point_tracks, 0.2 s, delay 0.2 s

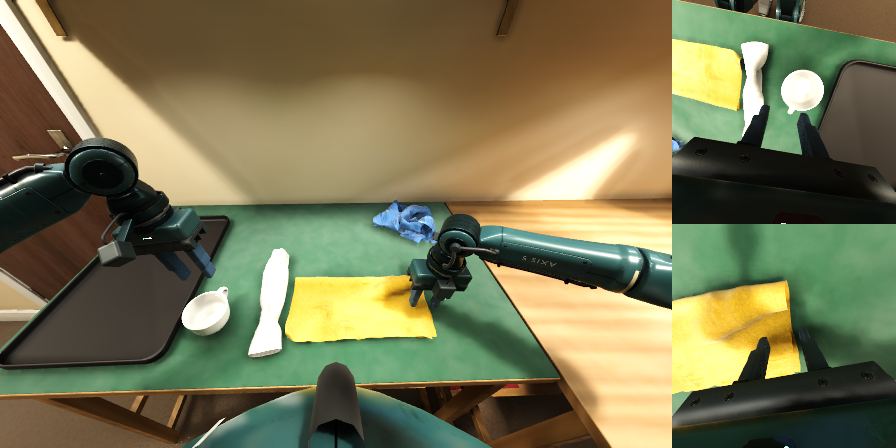R 207 180 542, -5 77 64, 100 4 4, 42. L -256 86 421, 16 76 63, -99 11 11, 40. Base. Head 0 40. Camera 1310, 0 -77 -64
0: (440.9, 266.6, 0.466)
1: (410.3, 299.4, 0.541)
2: (436.2, 300.1, 0.543)
10: (151.3, 219.6, 0.345)
11: (179.8, 271.5, 0.425)
12: (210.2, 268.6, 0.418)
base: (0.000, 0.000, 0.000)
head: (0.000, 0.697)

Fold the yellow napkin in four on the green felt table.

0: (439.1, 269.5, 0.472)
1: (409.0, 301.6, 0.547)
2: (434.7, 302.3, 0.549)
10: (151.5, 219.7, 0.346)
11: (180.0, 271.6, 0.425)
12: (210.3, 268.6, 0.418)
